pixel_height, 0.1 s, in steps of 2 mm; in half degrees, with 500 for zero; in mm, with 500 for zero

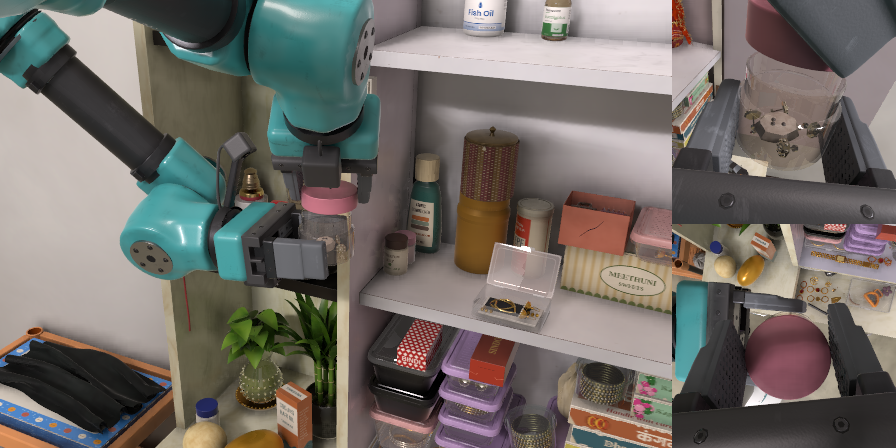R -5 247 665, 5 81 58, 100 1 -10, 56. L -9 317 660, 94 -8 -33, -33 1 -94, 55. Camera 1444, 0 40 91, 100 0 0

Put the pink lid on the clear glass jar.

R326183596500500500496 L325245564500500500492
